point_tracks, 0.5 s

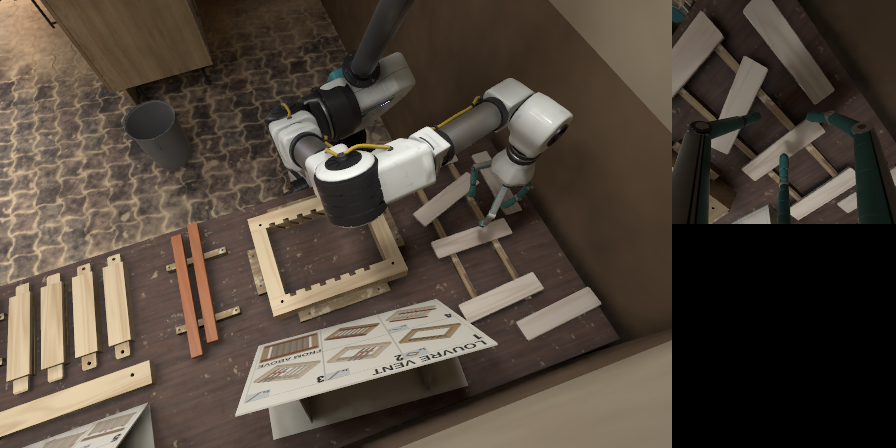R 362 -41 966, 1 47 88, 61 70 -37, 80, tips 0 -47 201, 40 23 201, -40 23 201. Base. Camera 930, -5 -44 -89
0: (504.5, 177.3, 0.859)
1: (470.8, 191.8, 0.984)
2: (502.1, 220.2, 0.947)
3: (0.000, -0.047, 0.201)
4: (0.040, 0.023, 0.201)
5: (-0.040, 0.023, 0.201)
base: (0.000, 0.000, 0.000)

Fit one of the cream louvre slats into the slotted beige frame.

0: (504.5, 177.2, 0.859)
1: (456.7, 178.8, 1.002)
2: (517.9, 234.5, 0.929)
3: (0.000, -0.096, 0.200)
4: (0.084, 0.048, 0.199)
5: (-0.084, 0.048, 0.200)
